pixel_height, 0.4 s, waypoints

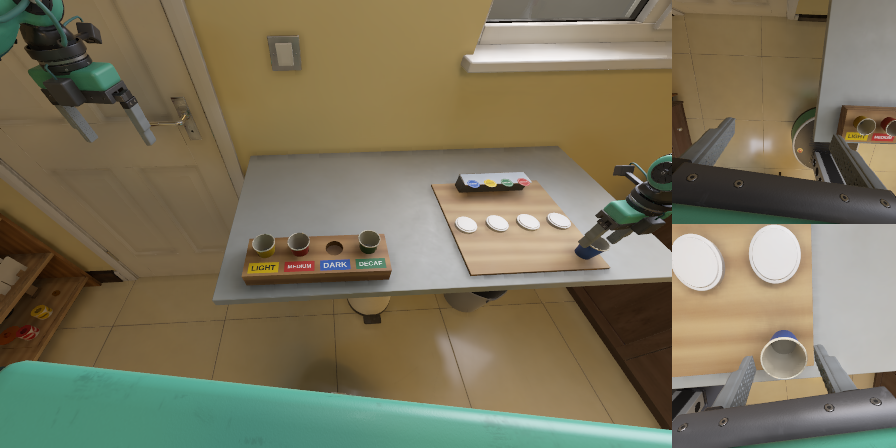R 649 513 386, 1 100 0, 99 -1 14, 68. L -417 270 452, 0 100 0, 100 0 -9, 110. Base. Camera 581, 0 76 65, 100 0 0

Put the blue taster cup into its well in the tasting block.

R595242056500501500500 L117135311500500500500
